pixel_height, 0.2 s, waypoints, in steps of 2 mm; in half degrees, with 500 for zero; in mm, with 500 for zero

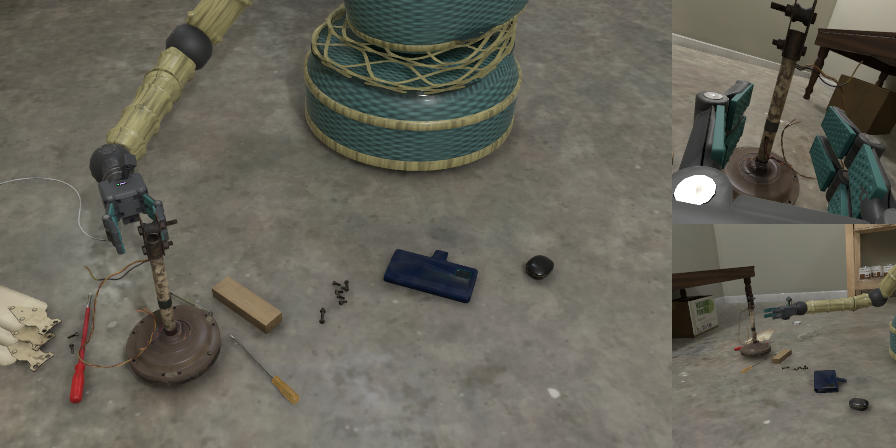R -344 794 871, 44 -4 -90, -90 -1 -44, 65. Camera 1002, 0 66 75, 100 0 0

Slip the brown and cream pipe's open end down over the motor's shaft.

R137227107500500500500
